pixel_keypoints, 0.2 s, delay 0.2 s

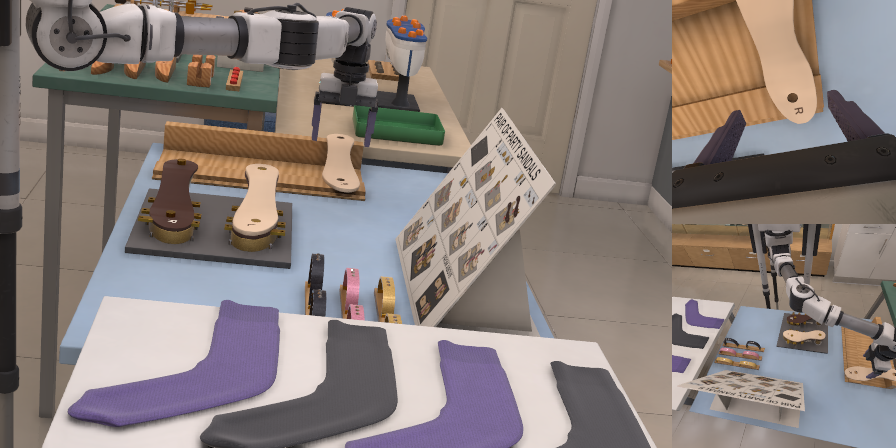R 11 -174 2191, -13 93 34, 99 11 7, 94. Base. Camera 687, 12 -93 -34

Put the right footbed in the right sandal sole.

R511310506476391507531400507 B500500500
